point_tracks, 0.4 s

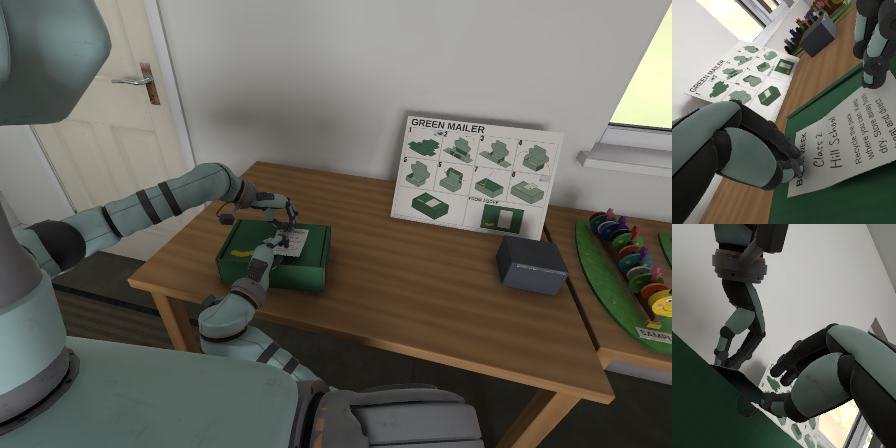R -119 59 702, 35 -12 93, 21 -96 -20, 18, tips 13 24 105, 18 54 106, 4 55 105. L -118 7 794, 27 72 64, -91 40 -7, 1, tips 14 -33 104, 18 -47 106, 4 -47 105. Base. Camera 1323, 3 -81 -58
0: (245.6, 263.7, 0.590)
1: (277.8, 258.8, 0.706)
2: (280.9, 242.3, 0.698)
3: (0.013, 0.024, 0.105)
4: (0.018, 0.054, 0.106)
5: (0.004, 0.055, 0.105)
10: (266.3, 186.3, 0.718)
11: (282.0, 227.5, 0.793)
12: (290.1, 224.0, 0.795)
13: (0.014, -0.033, 0.104)
14: (0.018, -0.047, 0.106)
15: (0.004, -0.047, 0.105)
base: (0.000, 0.000, 0.000)

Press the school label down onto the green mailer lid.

0: (241.2, 272.3, 0.568)
1: (275.2, 266.4, 0.684)
2: (278.5, 248.3, 0.676)
3: (0.013, 0.023, 0.105)
4: (0.018, 0.056, 0.106)
10: (266.5, 188.8, 0.722)
11: (278.9, 230.8, 0.797)
12: (293.1, 224.8, 0.800)
13: (0.011, -0.017, 0.107)
